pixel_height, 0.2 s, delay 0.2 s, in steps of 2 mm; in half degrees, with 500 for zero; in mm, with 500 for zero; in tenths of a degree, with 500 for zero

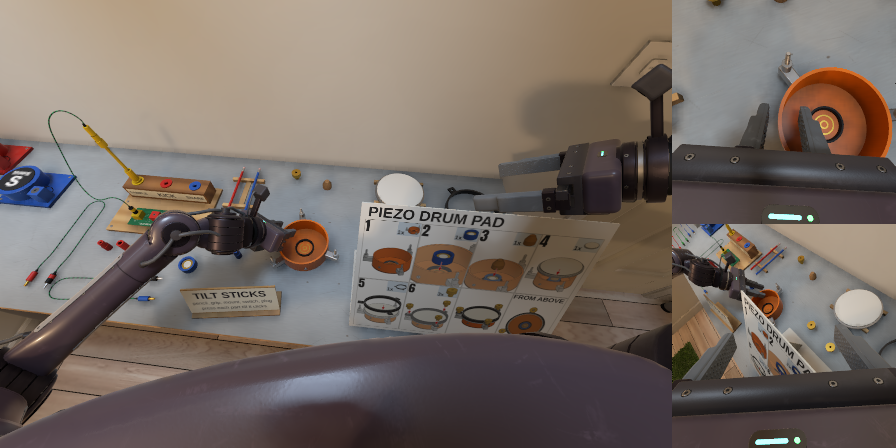R 233 290 251, -68 62 39, 64 24 73, 110. L -131 576 350, 35 78 51, 82 0 -57, 32. Base. Camera 1426, 0 84 53, 100 0 0

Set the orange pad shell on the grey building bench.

R497183568500500500500 L284229423500500500468
